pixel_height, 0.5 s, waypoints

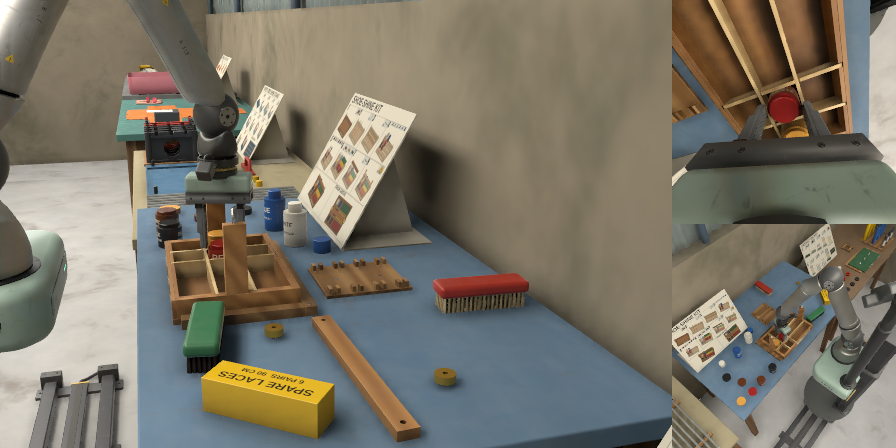R -203 377 1182, 0 100 0, -100 0 0, 53. Base. Camera 441, 0 28 96, 100 0 0

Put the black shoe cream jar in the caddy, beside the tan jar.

R214154216499497500500 B500500500
